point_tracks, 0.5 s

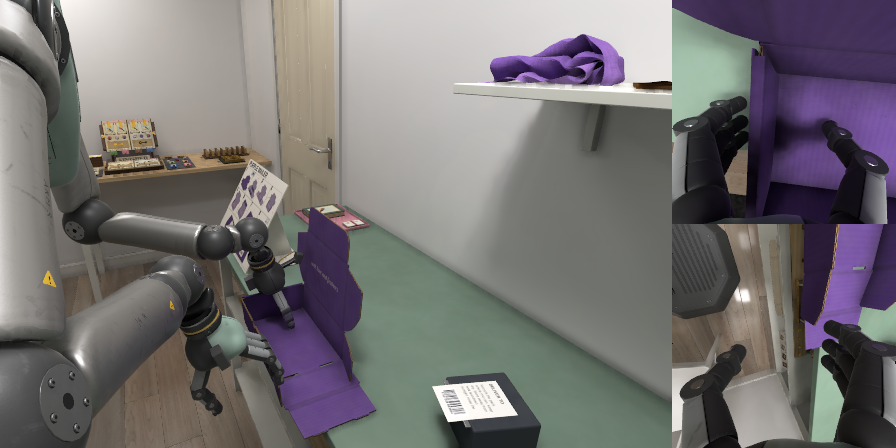R -154 274 688, 31 82 48, 84 -47 27, 89, tips 0 -55 145, 23 53 146, 0 53 147, -23 53 147. L -135 213 1023, 23 82 53, 45 40 -80, 87, tips 0 55 145, 23 -50 147, 0 -50 147, -23 -50 147. Base. Camera 591, -1 -93 -36
0: (211.5, 336.7, 0.631)
1: (214.0, 405.1, 0.673)
2: (272.4, 367.3, 0.703)
3: (0.000, -0.055, 0.145)
4: (0.023, 0.053, 0.146)
5: (0.000, 0.053, 0.147)
6: (-0.023, 0.053, 0.147)
10: (266.1, 272.2, 0.959)
11: (288.9, 320.8, 0.980)
12: (274.2, 296.7, 1.065)
13: (0.000, 0.055, 0.145)
14: (0.023, -0.050, 0.147)
15: (0.000, -0.050, 0.147)
16: (-0.023, -0.050, 0.147)
base: (0.000, 0.000, 0.000)

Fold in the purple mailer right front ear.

0: (210.7, 336.8, 0.631)
1: (212.9, 405.4, 0.673)
2: (271.8, 367.4, 0.703)
4: (0.023, 0.052, 0.147)
10: (267.0, 278.3, 0.961)
11: (288.9, 325.7, 0.988)
12: (274.6, 301.0, 1.069)
13: (0.000, 0.050, 0.145)
